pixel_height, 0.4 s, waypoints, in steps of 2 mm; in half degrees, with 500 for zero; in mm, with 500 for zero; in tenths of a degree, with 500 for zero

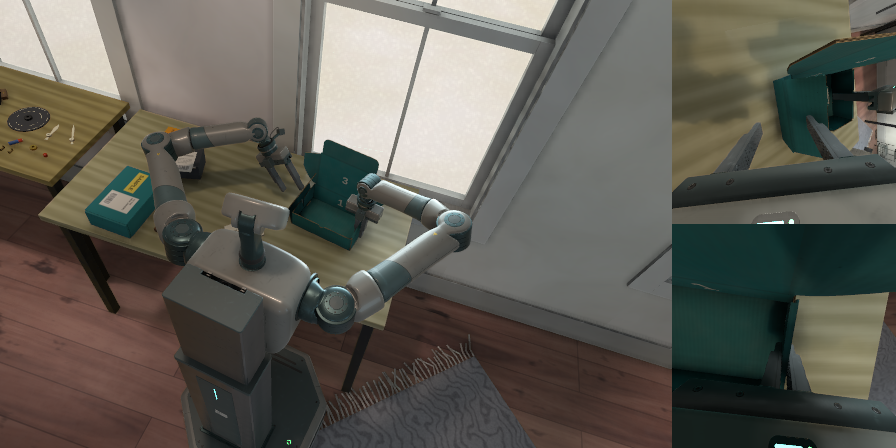R 234 1374 1076, 0 100 0, 89 0 -45, 9. L -33 1294 1214, 51 82 -25, 73 -57 -37, 82. Base. Camera 2178, 8 77 63, 99 -11 0

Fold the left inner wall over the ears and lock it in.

R358232402500500500491 L304195432501500502471 B500500500
